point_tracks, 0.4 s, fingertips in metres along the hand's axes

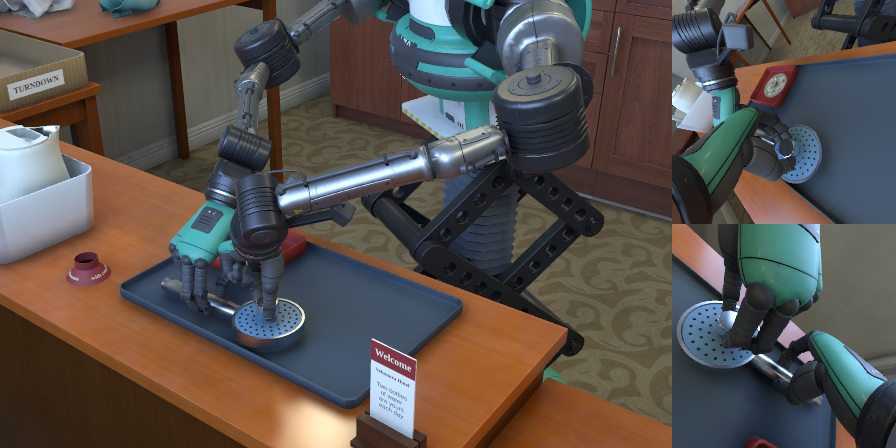R -178 108 1193, -2 89 46, -54 38 -75, 19, tips 14 29 124, 21 64 125, 10 63 124, -11 42 56, -22 42 51. L -94 106 1125, 1 89 47, 24 45 -86, 24, tips 15 -27 124, 24 -66 125, 6 -65 125, -9 -40 60, -21 -40 54. Base. Camera 680, -1 -88 -47
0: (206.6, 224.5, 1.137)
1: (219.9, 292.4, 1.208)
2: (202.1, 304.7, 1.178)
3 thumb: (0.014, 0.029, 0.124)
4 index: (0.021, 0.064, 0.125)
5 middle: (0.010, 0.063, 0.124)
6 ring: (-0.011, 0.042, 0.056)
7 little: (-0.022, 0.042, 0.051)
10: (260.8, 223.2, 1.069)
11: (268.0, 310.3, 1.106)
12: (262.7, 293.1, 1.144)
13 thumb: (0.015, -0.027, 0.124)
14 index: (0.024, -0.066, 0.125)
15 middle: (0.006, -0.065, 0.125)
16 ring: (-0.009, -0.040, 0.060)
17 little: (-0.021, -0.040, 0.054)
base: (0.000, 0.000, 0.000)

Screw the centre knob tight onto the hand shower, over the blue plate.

0: (206.2, 232.0, 1.144)
1: (216.6, 300.9, 1.210)
2: (205.6, 308.7, 1.192)
3 thumb: (0.022, 0.075, 0.097)
4 index: (0.020, 0.039, 0.115)
5 middle: (0.004, 0.041, 0.113)
6 ring: (-0.011, 0.043, 0.056)
7 little: (-0.022, 0.042, 0.050)
10: (260.0, 222.4, 1.069)
11: (257.3, 305.4, 1.115)
12: (271.9, 296.3, 1.135)
13 thumb: (0.016, -0.042, 0.120)
14 index: (0.023, -0.059, 0.123)
15 middle: (0.006, -0.059, 0.123)
16 ring: (-0.010, -0.041, 0.057)
17 little: (-0.021, -0.041, 0.051)
